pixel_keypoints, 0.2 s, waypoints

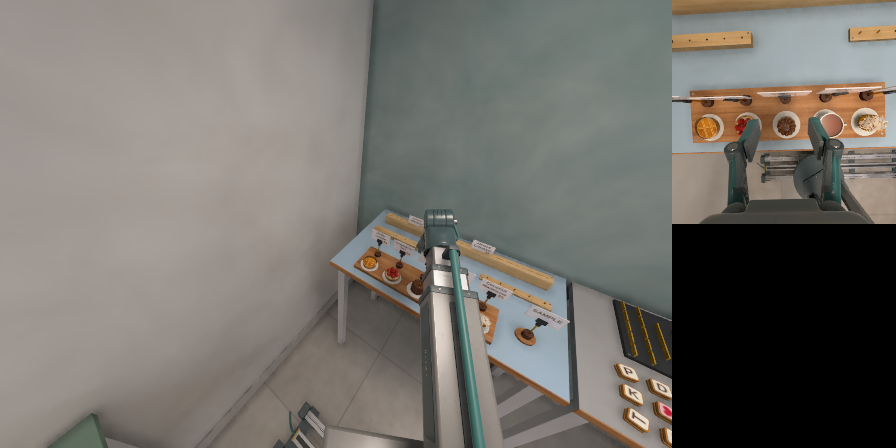R 340 107 806, 26 50 83, 79 39 -48, 60. Base. Camera 795, 0 -78 -62

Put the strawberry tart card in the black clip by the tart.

R594518508586538494598547514 B500500500
